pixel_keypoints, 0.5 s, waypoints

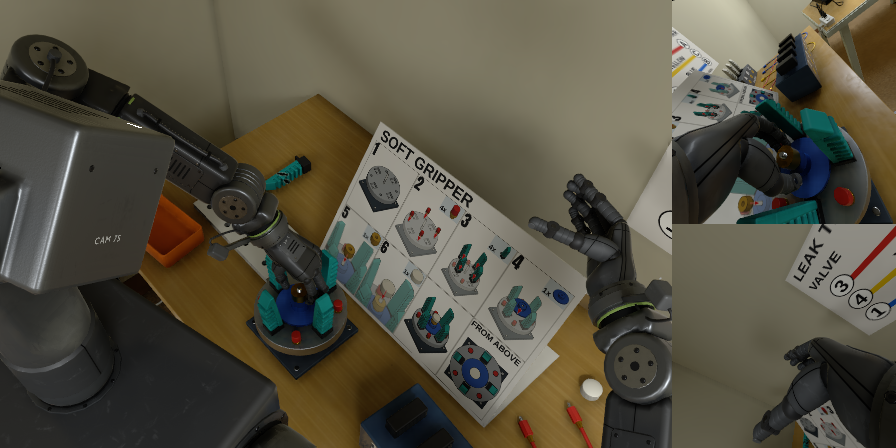R 251 -23 729, -71 -64 29, 67 -48 57, 81, tips 13 -10 103, 18 89 104, 3 90 105, -11 90 102, -24 88 86. L -61 107 1043, 0 60 80, -88 -38 28, 33, tips 12 -16 104, 20 -62 105, 5 -62 105, -9 -34 55, -18 -33 50. Base. Camera 998, 0 -62 -78

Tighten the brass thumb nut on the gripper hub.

R811574500 L458534499444607485479591511t500500500i500500500m500500500r500500499l499500499 B500500500
